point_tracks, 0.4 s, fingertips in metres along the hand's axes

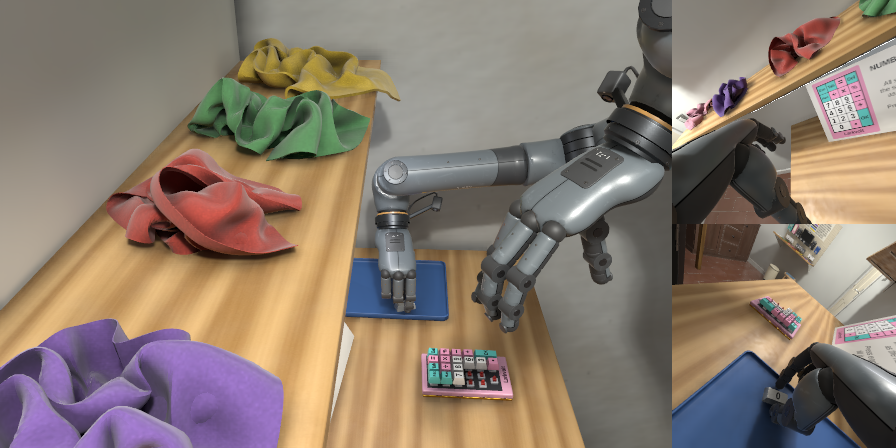R 126 144 1201, 4 88 47, -2 47 -88, 10, tips 17 27 123, 25 65 125, 6 44 75, -13 40 66. L 191 54 575, 3 88 47, 95 -17 27, 96, tips 17 13 122, 29 -106 123, 6 -107 125, -18 -107 121. Camera 715, -3 -88 -47
0: (402.7, 244.0, 1.145)
1: (401.2, 294.3, 1.215)
2: (402.3, 303.5, 1.188)
3 thumb: (0.017, 0.027, 0.123)
4 index: (0.025, 0.065, 0.125)
5 middle: (0.006, 0.044, 0.075)
6 ring: (-0.013, 0.040, 0.066)
10: (564.0, 159.8, 0.519)
11: (599.1, 270.6, 0.590)
12: (489.2, 296.2, 0.559)
13 thumb: (0.017, 0.013, 0.122)
14 index: (0.029, -0.106, 0.123)
15 middle: (0.006, -0.107, 0.125)
16 ring: (-0.018, -0.107, 0.121)

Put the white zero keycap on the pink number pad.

0: (402.8, 244.2, 1.145)
1: (401.3, 295.3, 1.213)
2: (402.3, 302.8, 1.191)
3 thumb: (0.017, 0.032, 0.123)
4 index: (0.025, 0.060, 0.125)
5 middle: (0.006, 0.044, 0.074)
10: (563.9, 160.0, 0.519)
11: (599.0, 270.7, 0.591)
12: (489.2, 296.4, 0.559)
